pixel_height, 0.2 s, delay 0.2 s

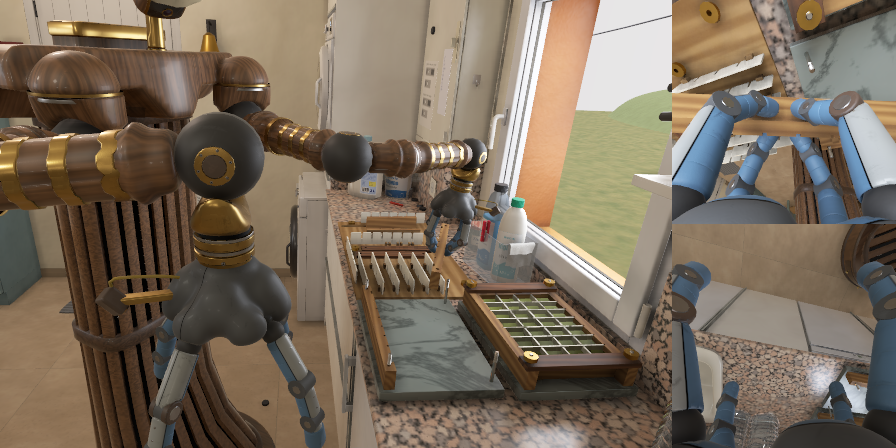R -105 374 411, 0 100 0, 45 0 89, 195, tips 0 -110 179, 109 0 179, 0 109 179, -109 0 179. L 330 506 1190, -14 99 5, 50 11 -86, 30, tips 0 24 178, 24 2 177, -2 -26 178, -27 -3 178. Base. Camera 697, 1 35 94, 100 -4 0

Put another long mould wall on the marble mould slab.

R231396323500500500500 L456260198499479499485t500489494i492491496m510512494r510511495 B500500500
